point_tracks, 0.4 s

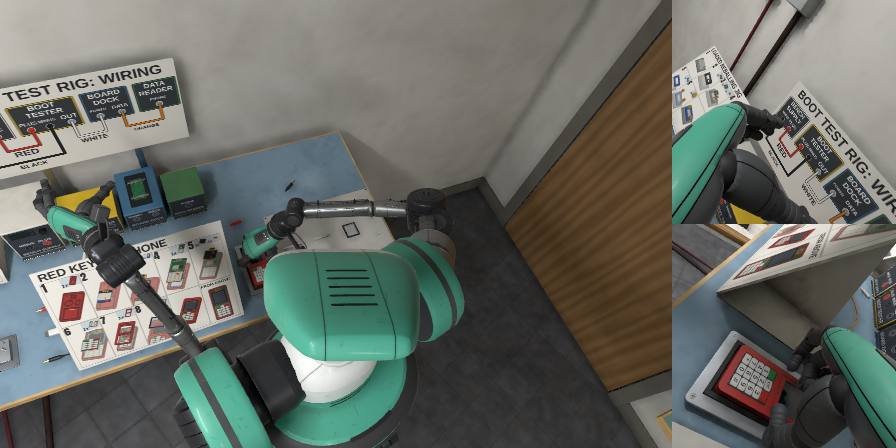R -217 109 1416, -12 50 86, -92 27 -29, 23, tips 16 21 106, 17 73 108, 6 44 74, -10 40 65, -21 39 59. L -502 -73 983, -15 -70 70, 98 -2 19, 96, tips 15 12 123, 21 -106 124, 4 -106 125, -13 -107 122, -28 -104 102. Base. Camera 1326, 11 -50 -86
0: (256.9, 241.8, 1.313)
1: (264.9, 259.5, 1.423)
2: (250.1, 264.1, 1.410)
3: (0.016, 0.021, 0.106)
4: (0.017, 0.073, 0.108)
5: (0.006, 0.044, 0.074)
6: (-0.010, 0.040, 0.065)
7: (-0.021, 0.039, 0.059)
10: (62.6, 229.4, 0.899)
11: (108.5, 185.2, 0.993)
12: (44.2, 185.6, 0.972)
13: (0.015, 0.012, 0.123)
14: (0.021, -0.106, 0.124)
15: (0.004, -0.106, 0.125)
16: (-0.013, -0.107, 0.122)
17: (-0.028, -0.104, 0.102)
base: (0.000, 0.000, 0.000)

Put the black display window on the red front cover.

0: (257.1, 239.8, 1.305)
1: (266.2, 257.5, 1.415)
2: (249.2, 262.7, 1.401)
3: (0.015, 0.016, 0.107)
4: (0.016, 0.077, 0.108)
6: (-0.010, 0.040, 0.066)
7: (-0.021, 0.039, 0.060)
10: (62.7, 229.3, 0.899)
11: (108.5, 185.2, 0.994)
12: (44.2, 185.6, 0.972)
